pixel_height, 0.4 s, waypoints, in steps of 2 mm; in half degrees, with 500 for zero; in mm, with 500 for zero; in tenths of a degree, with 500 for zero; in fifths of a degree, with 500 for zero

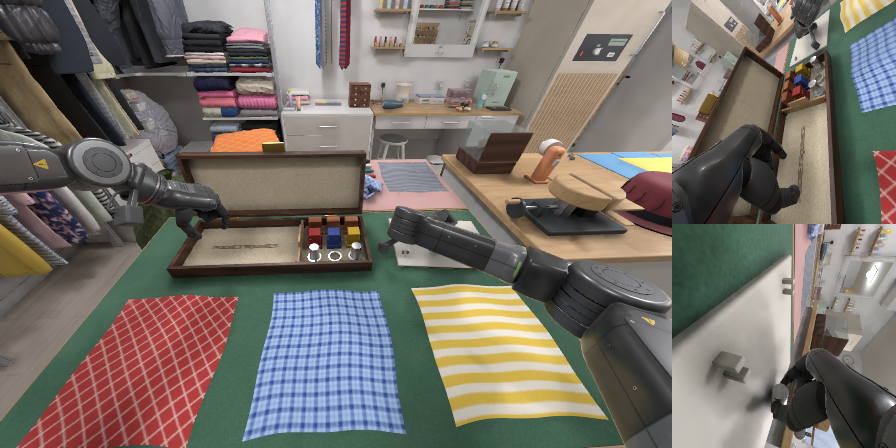R 325 439 448, 80 57 -16, 19 0 98, 11, tips 15 29 124, 15 66 125, 7 44 66, -10 41 59, -21 40 54. L -283 341 384, -10 98 14, -79 1 -61, 26, tips 15 -19 124, 15 -75 125, 6 -43 74, -10 -40 66, -21 -39 59. Base. Head -3 30. Camera 1268, 1 64 77, 100 -1 0

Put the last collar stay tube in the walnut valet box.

R452234428503487517489t500505498i501495498m500501498r500500499l500501499 L210229464500500500499t500500500i500500500m500500500r500499500l500500500 B500500500
